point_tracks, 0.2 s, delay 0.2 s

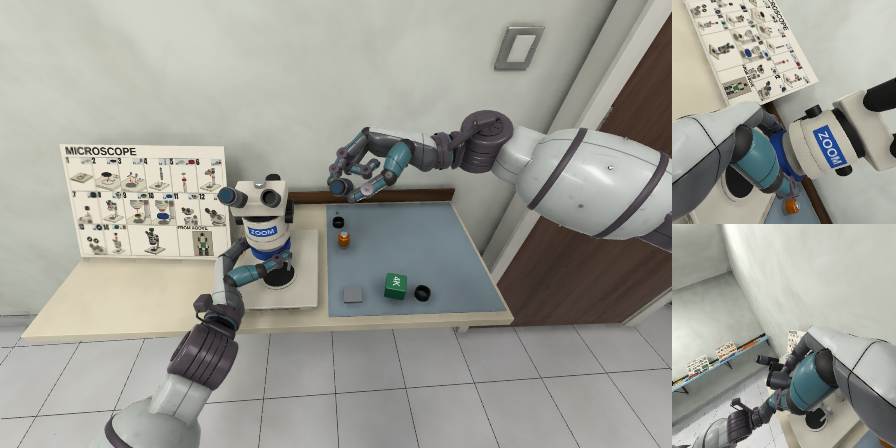R 18 -67 500, -70 71 -12, -70 -63 33, 13, tips 21 35 153, 23 82 155, 9 56 79. L -150 55 651, 69 -48 55, 72 34 -61, 86, tips 20 -12 156, 34 -114 157, 9 -121 155. Base. Head -3 43. Camera 1352, 0 -73 -68
0: (391.7, 138.2, 0.514)
1: (352.1, 190.3, 0.494)
2: (338.6, 179.1, 0.505)
3: (0.021, 0.035, 0.153)
4: (0.023, 0.082, 0.155)
5: (0.009, 0.056, 0.079)
10: (221.0, 278.4, 0.586)
11: (283.0, 256.9, 0.619)
12: (255.9, 238.8, 0.683)
13: (0.020, -0.012, 0.156)
14: (0.034, -0.114, 0.157)
15: (0.009, -0.121, 0.155)
base: (0.000, 0.000, 0.000)
head: (-0.052, 0.747)

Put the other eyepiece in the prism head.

0: (352.5, 150.4, 0.489)
1: (306.5, 197.2, 0.444)
2: (297.5, 188.9, 0.448)
3: (0.023, 0.049, 0.150)
4: (0.025, 0.069, 0.151)
5: (0.009, 0.056, 0.078)
10: (221.2, 278.4, 0.586)
11: (281.0, 255.5, 0.624)
12: (257.8, 240.0, 0.679)
13: (0.022, -0.020, 0.156)
14: (0.033, -0.105, 0.158)
15: (0.009, -0.120, 0.155)
